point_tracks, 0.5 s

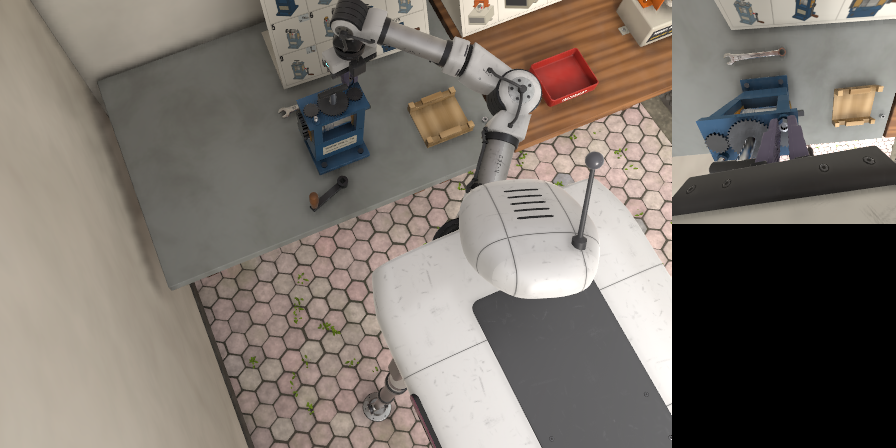R 31 -332 1559, 2 33 94, 86 -48 15, 12. Base. Camera 1587, -1 -34 -94
0: (348.4, 47.3, 1.445)
1: (342.6, 80.7, 1.556)
2: (354.5, 74.5, 1.561)
base: (0.000, 0.000, 0.000)

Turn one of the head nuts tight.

0: (348.5, 47.2, 1.446)
1: (344.8, 75.6, 1.561)
2: (352.3, 79.5, 1.557)
